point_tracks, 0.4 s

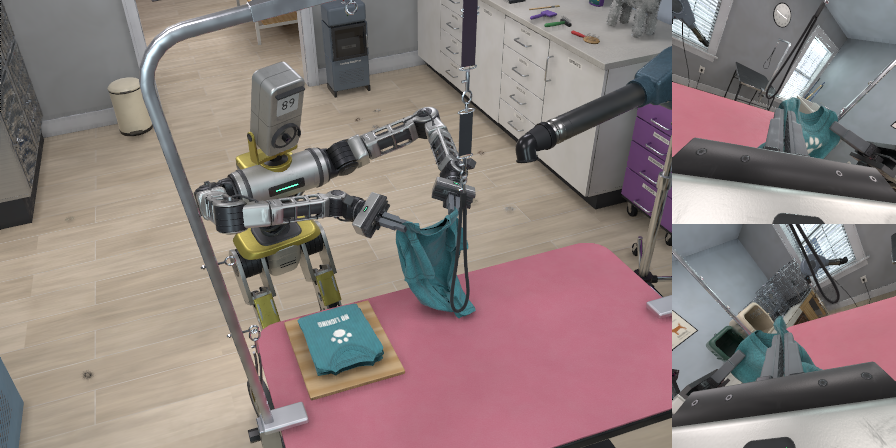R 173 4 1722, 82 29 -49, -49 79 -35, 4. L 312 -34 1766, -14 54 -83, -96 -28 -3, 4. Base. Camera 2189, -8 -82 -57
0: (362.9, 211.5, 1.781)
1: (404.1, 220.9, 1.726)
2: (399.9, 228.3, 1.717)
10: (452.3, 187.4, 1.866)
11: (448.4, 208.7, 1.766)
12: (457.2, 211.3, 1.767)
base: (0.000, 0.000, 0.000)

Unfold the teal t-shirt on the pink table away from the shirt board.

0: (361.2, 205.6, 1.770)
1: (402.4, 214.3, 1.713)
2: (399.0, 220.6, 1.706)
10: (453.1, 181.8, 1.854)
11: (447.9, 201.7, 1.753)
12: (457.1, 204.6, 1.753)
